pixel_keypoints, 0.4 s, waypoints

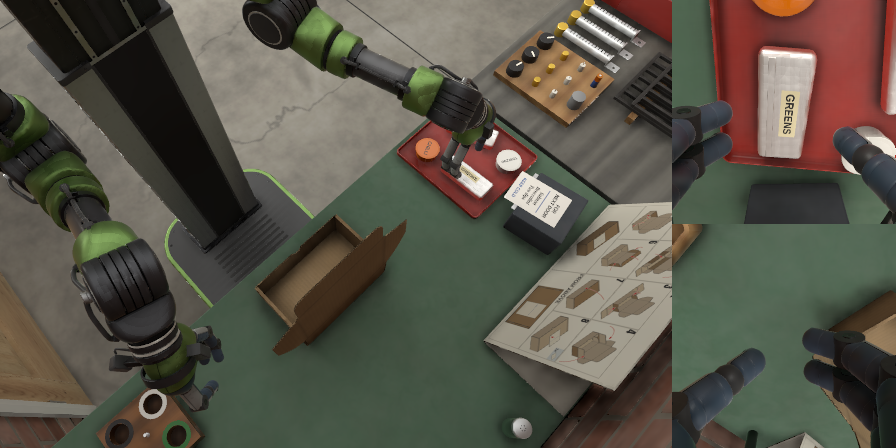R -187 219 719, 19 42 89, -15 -88 45, 24, tips 0 -21 145, 12 20 146, -12 20 146. L 278 -142 1029, 13 47 87, 71 -66 24, 65, tips 0 41 146, 12 -41 147, -12 -41 147. Base. Camera 989, -4 -38 -92

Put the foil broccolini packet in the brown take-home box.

R335697500375744499374694502t500500500i500499500m500500500 L635377553641409547618443549t500500500i500502500m500502500 B500500500
